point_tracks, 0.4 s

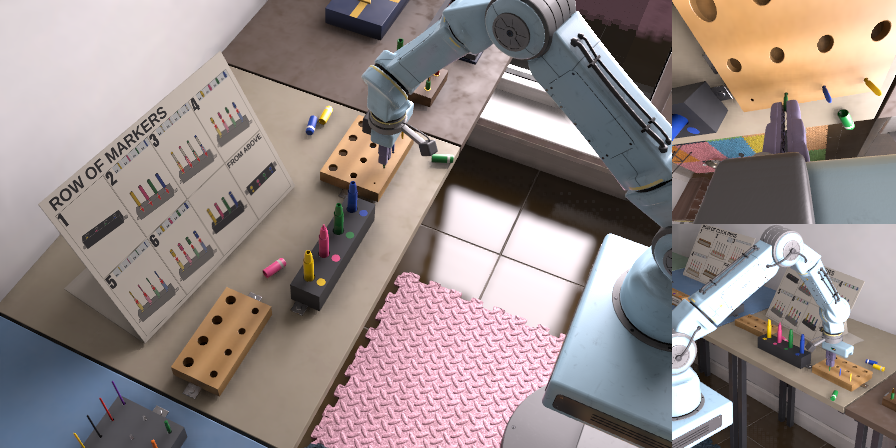R 92 -128 1551, -1 61 79, 44 -71 55, 3. Base. Camera 1207, 0 -61 -79
0: (387.5, 109.5, 1.457)
1: (381.0, 159.4, 1.545)
2: (386.0, 151.2, 1.558)
base: (0.000, 0.000, 0.000)

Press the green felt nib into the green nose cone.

0: (385.3, 91.4, 1.403)
1: (379.0, 143.6, 1.492)
2: (383.2, 136.4, 1.504)
